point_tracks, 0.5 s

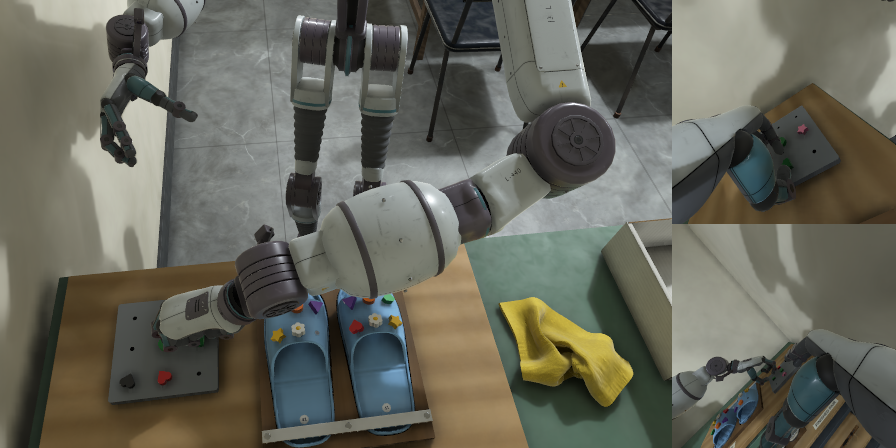R -329 -170 962, 74 66 -11, -61 59 -54, 119, tips 21 -14 152, 30 130 154, 6 130 155. L -228 189 856, -12 56 82, 98 -6 18, 11, tips 24 -36 133, 26 -80 136, 9 -55 93. Base. Camera 875, 4 -56 -83
0: (113.5, 90.9, 0.975)
1: (186.5, 114.2, 0.999)
2: (127.3, 150.9, 0.924)
3: (0.021, -0.014, 0.152)
4: (0.030, 0.130, 0.154)
5: (0.006, 0.130, 0.155)
10: (189.1, 305.7, 0.758)
11: (206.9, 336.2, 0.859)
12: (187.9, 338.1, 0.854)
13: (0.024, -0.036, 0.133)
14: (0.026, -0.080, 0.136)
15: (0.009, -0.055, 0.093)
base: (0.000, 0.000, 0.000)

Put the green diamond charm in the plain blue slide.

0: (113.4, 91.0, 0.975)
1: (186.4, 114.3, 0.999)
2: (127.2, 151.0, 0.924)
10: (187.4, 312.2, 0.772)
11: (205.2, 341.5, 0.873)
12: (186.4, 343.3, 0.868)
13: (0.025, -0.036, 0.134)
15: (0.009, -0.055, 0.092)
